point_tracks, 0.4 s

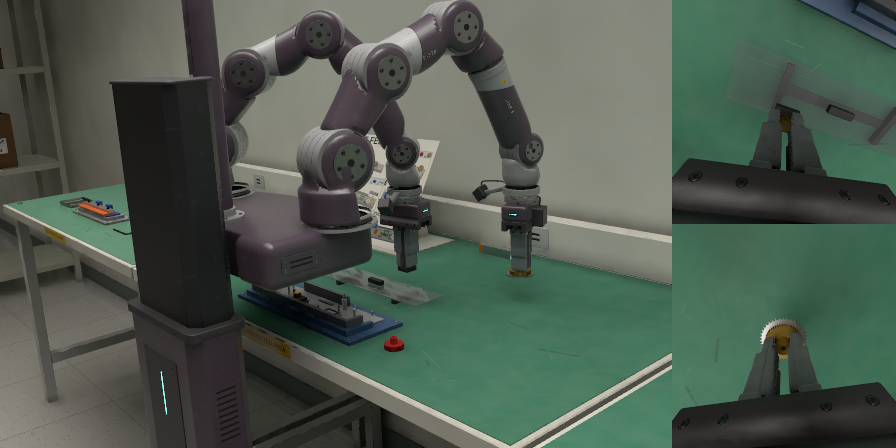R 360 75 1449, 6 97 24, 51 -24 83, 15. L 145 72 1520, 6 97 25, -76 -12 64, 12. Base. Camera 527, -6 -97 -24
0: (520.3, 201.4, 1.420)
1: (517.5, 264.1, 1.435)
2: (523.0, 259.0, 1.464)
10: (403.9, 201.1, 1.490)
11: (399.6, 257.2, 1.530)
12: (412.4, 259.6, 1.509)
base: (0.000, 0.000, 0.000)

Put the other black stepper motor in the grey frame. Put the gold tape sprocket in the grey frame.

0: (520.2, 201.2, 1.420)
1: (518.7, 262.8, 1.441)
2: (521.8, 259.9, 1.457)
10: (403.9, 201.0, 1.490)
11: (401.7, 257.5, 1.526)
12: (410.2, 259.1, 1.513)
base: (-0.052, 0.009, -0.005)
